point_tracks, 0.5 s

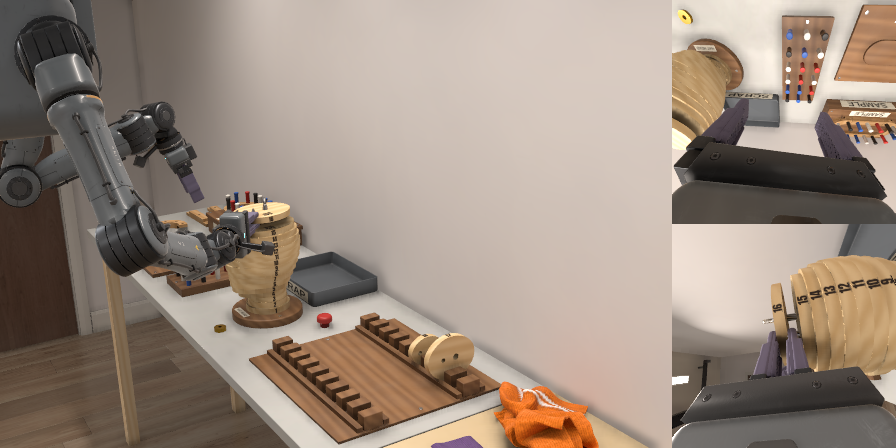R -191 -8 1937, 27 -31 91, 5 95 31, 13. L -358 -82 2151, 36 85 39, -33 -27 90, 94. Base. Camera 818, -4 -95 -30
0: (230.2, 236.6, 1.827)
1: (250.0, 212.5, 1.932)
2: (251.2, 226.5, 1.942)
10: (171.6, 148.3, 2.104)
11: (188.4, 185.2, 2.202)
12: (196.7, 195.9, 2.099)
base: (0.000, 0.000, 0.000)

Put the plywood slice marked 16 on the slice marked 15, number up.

0: (229.6, 237.3, 1.824)
1: (249.3, 210.8, 1.926)
2: (250.8, 229.5, 1.940)
10: (171.7, 148.3, 2.104)
11: (188.4, 185.1, 2.202)
12: (196.8, 195.9, 2.099)
